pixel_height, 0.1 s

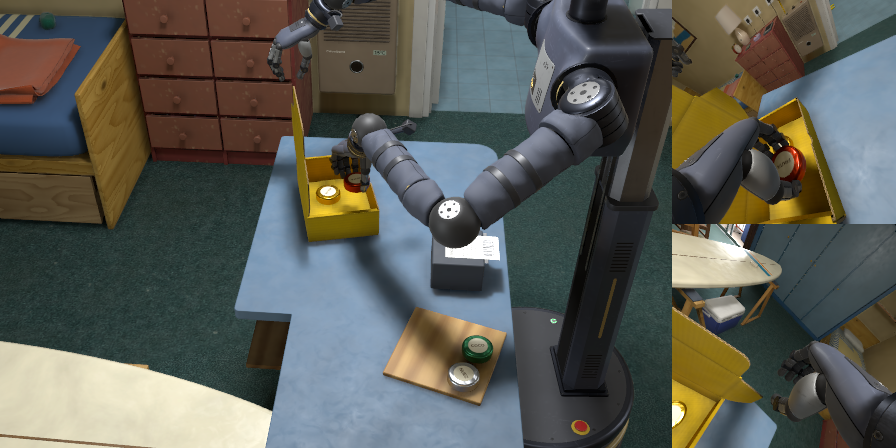R -123 949 1720, -7 100 -1, -99 -7 -14, 28, tips 15 26 124, 21 68 125, 4 68 125, -12 69 122, -28 71 109. L 31 1124 1540, 0 100 0, 35 0 -94, 51, tips 15 -11 124, 21 -77 125, 4 -78 125, -12 -71 122, -27 -73 109. Base. Camera 1236, -1 63 77, 100 2 0

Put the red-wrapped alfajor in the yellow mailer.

R290073287500500500499t500500500m500500500r500500500l500500500 L353167106501510501485t501488499i500509499m500504499r500500500l500500500 B500500500
